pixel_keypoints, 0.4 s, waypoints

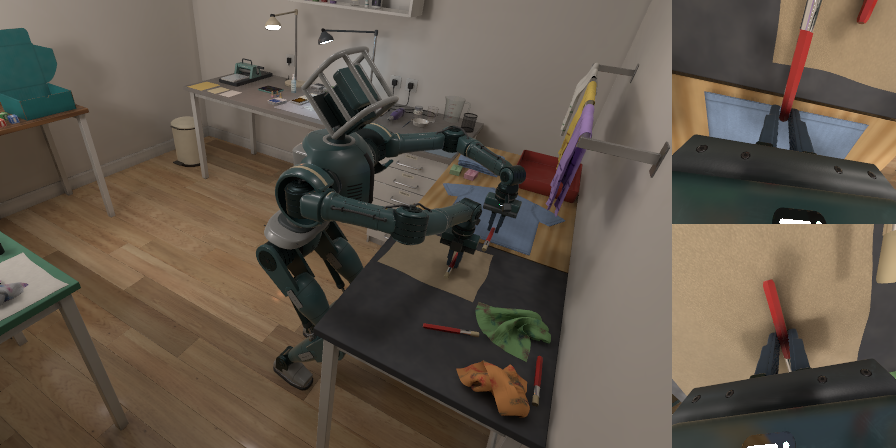R 390 129 1296, -6 82 57, 86 33 -39, 15. L 558 14 1379, -7 82 56, -86 -34 39, 15. Base. Camera 1592, 6 -82 -57

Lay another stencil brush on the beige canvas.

R624514501612555499618559504 L666461500653503498658506502 B500500500
